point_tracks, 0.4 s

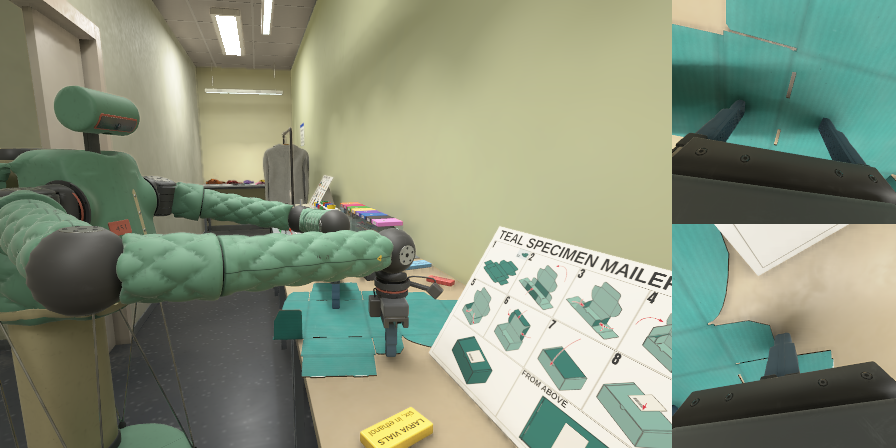R 112 257 757, 1 98 17, 2 17 -98, 0. L -1 209 1064, 1 98 17, 2 17 -98, 104. Base. Camera 404, -1 -98 -17
0: (390.8, 292.7, 0.736)
1: (389.0, 346.1, 0.767)
2: (390.6, 351.1, 0.747)
10: (334.0, 255.2, 1.043)
11: (334.9, 304.0, 1.003)
12: (334.2, 288.2, 1.125)
base: (0.000, 0.000, 0.000)

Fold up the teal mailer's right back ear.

0: (391.1, 294.1, 0.737)
1: (389.3, 347.3, 0.768)
2: (390.9, 352.4, 0.748)
10: (334.0, 261.3, 1.045)
11: (334.9, 310.3, 1.006)
12: (334.1, 293.4, 1.128)
base: (0.000, 0.000, -0.001)
